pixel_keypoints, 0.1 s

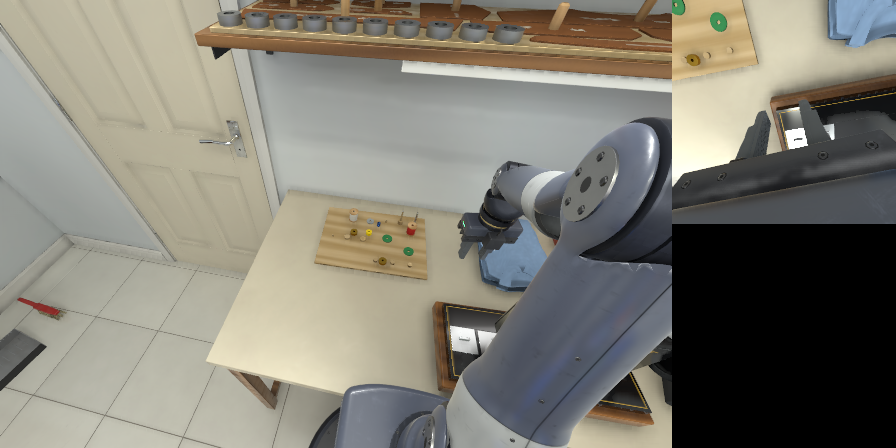R 331 71 676, 1 65 76, 100 4 -5, 38. Base. Camera 766, 0 -67 -74

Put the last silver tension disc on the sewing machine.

R631484571604529563626530564 B500500500
